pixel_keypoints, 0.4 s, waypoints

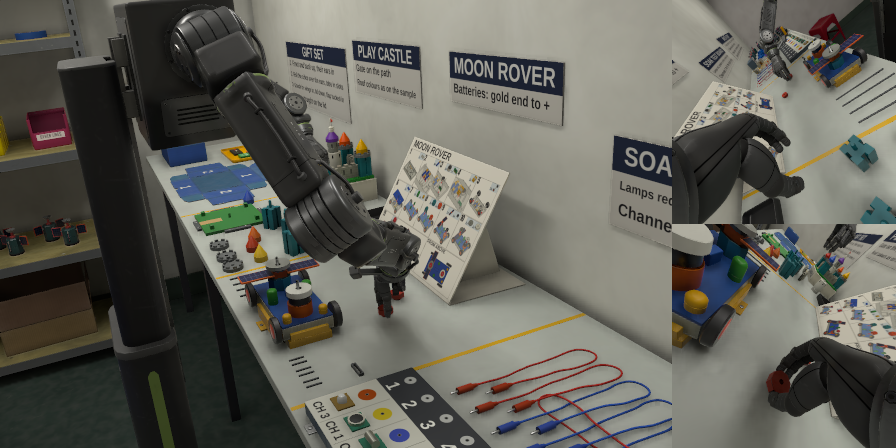R 101 171 1284, 9 93 35, -10 -34 94, 24, tips 13 23 104, 20 60 105, 5 59 105, -8 33 50, -17 33 45. L -63 -114 1673, 9 93 35, -53 -25 81, 42, tips 12 -12 105, 20 -66 105, 5 -66 105, -9 -34 55, -18 -33 50. Base. Camera 1451, -9 -93 -35

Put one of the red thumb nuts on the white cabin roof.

R526481474533571480529562469t502520493i499489497m499489496r500501498l500502497 L470367500469431502482437498t500500500i500500500m500500500r500500500l500500500 B500500500
